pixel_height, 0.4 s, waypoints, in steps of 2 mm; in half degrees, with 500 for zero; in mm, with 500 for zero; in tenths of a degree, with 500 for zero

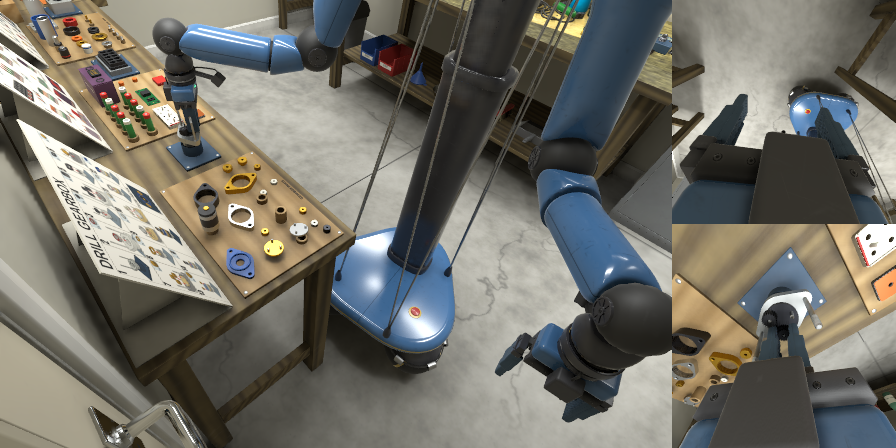R -335 589 844, 0 100 0, -20 0 98, 15. L 346 560 183, 0 100 0, -79 0 61, 94. Base. Camera 1484, 6 75 66, 100 -7 0

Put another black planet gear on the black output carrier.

R193124447500500500515 L535386462 B500500500
